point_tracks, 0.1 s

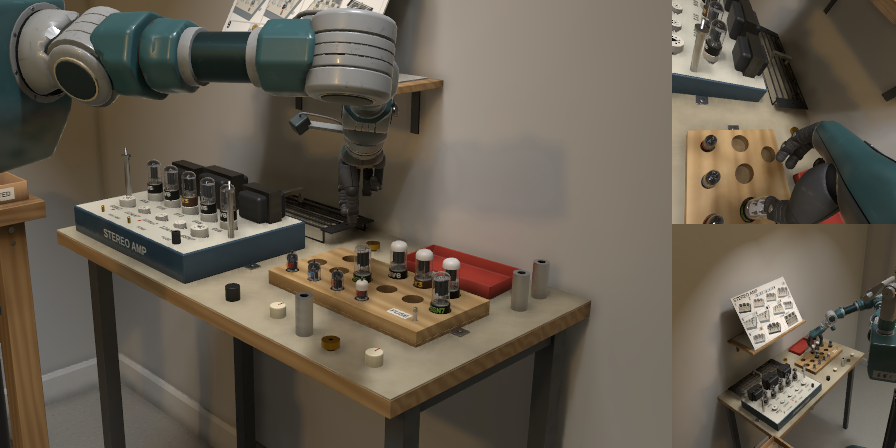R 25 -19 1433, -1 95 31, -6 -31 95, 41, tips 15 19 124, 23 75 126, 6 74 125, -10 40 66, -21 39 60. Base. Camera 1361, 1 -95 -31
0: (350.8, 141.2, 1.396)
1: (351.2, 217.3, 1.404)
2: (348.5, 206.5, 1.462)
3: (0.015, 0.019, 0.124)
4: (0.023, 0.075, 0.126)
5: (0.006, 0.074, 0.125)
6: (-0.010, 0.040, 0.066)
7: (-0.021, 0.039, 0.060)
base: (0.000, 0.000, 0.000)

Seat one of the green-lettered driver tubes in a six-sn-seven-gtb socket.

0: (362.3, 154.8, 1.387)
1: (363.2, 231.3, 1.394)
2: (360.0, 220.2, 1.452)
5: (0.006, 0.075, 0.125)
